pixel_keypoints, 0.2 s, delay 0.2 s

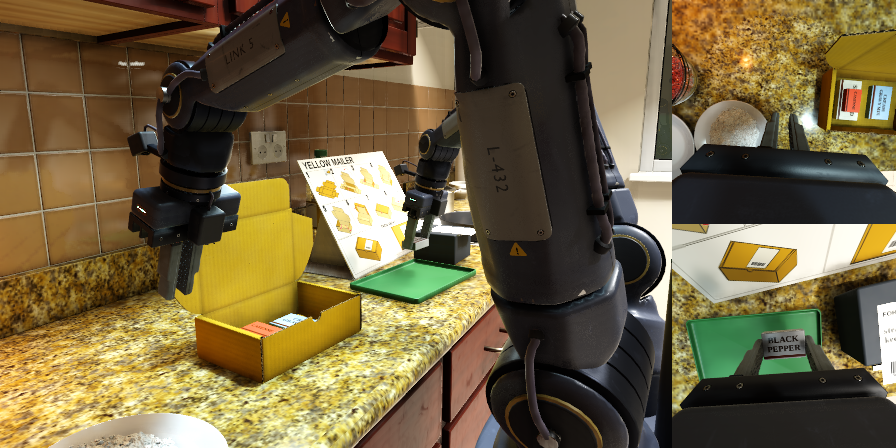R 185 38 1193, -17 93 34, 65 -15 74, 57. L -188 71 609, -25 89 39, 63 -16 76, 13. Base. Camera 341, -2 -98 -19

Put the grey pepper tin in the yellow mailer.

R580430430559513434575505431 L355450500 B500500500
